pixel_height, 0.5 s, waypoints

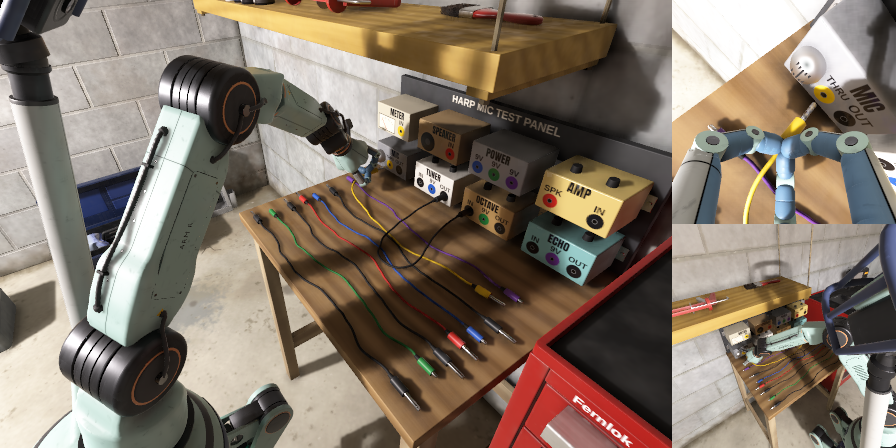R 61 501 901, 45 77 45, 77 -8 -63, 1, tips 0 -10 133, 5 3 130, -8 6 133. Base. Camera 535, -3 60 80, 100 6 0

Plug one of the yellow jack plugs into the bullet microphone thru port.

R373169036500500500499t500505496i496498498m507494494 B500500500
